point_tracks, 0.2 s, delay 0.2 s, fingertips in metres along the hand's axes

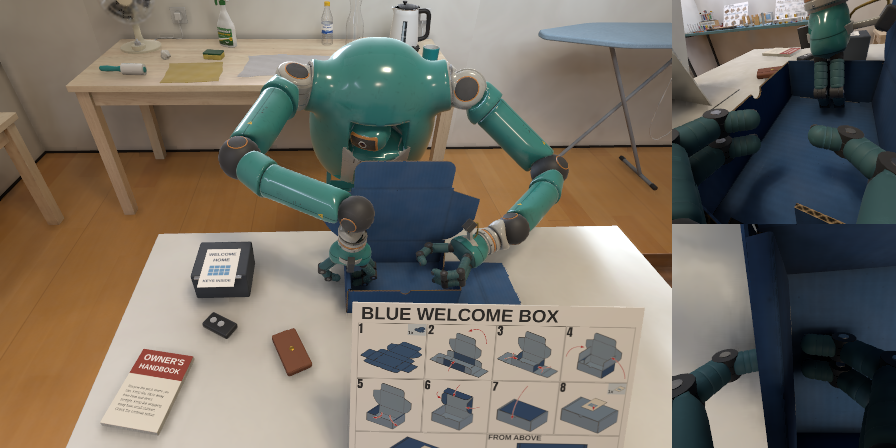R 23 133 975, -7 65 76, 100 5 5, 26, tips 0 -22 130, 12 21 130, -12 21 130. L 198 103 912, -90 39 -19, -37 -47 80, 37, tips 0 28 130, 12 -26 130, -12 -26 131. Base. Camera 734, 1 -77 -64
0: (349.6, 248.8, 0.884)
1: (335.2, 279.0, 0.974)
2: (354.7, 279.7, 0.976)
3 thumb: (0.000, -0.022, 0.130)
4 index: (0.012, 0.021, 0.130)
5 middle: (-0.012, 0.021, 0.130)
10: (470.4, 247.7, 0.935)
11: (417.9, 262.6, 0.935)
12: (432.1, 277.1, 0.889)
13 thumb: (0.000, 0.028, 0.130)
14 index: (0.012, -0.026, 0.130)
15 middle: (-0.012, -0.026, 0.131)
base: (0.000, 0.000, 0.000)

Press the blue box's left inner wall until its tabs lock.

0: (343.1, 249.5, 0.866)
1: (338.7, 273.3, 0.971)
2: (358.3, 272.5, 0.966)
10: (469.2, 250.4, 0.942)
11: (417.0, 264.2, 0.940)
12: (431.0, 278.8, 0.895)
13 thumb: (0.000, 0.028, 0.129)
14 index: (0.012, -0.026, 0.131)
15 middle: (-0.012, -0.026, 0.130)
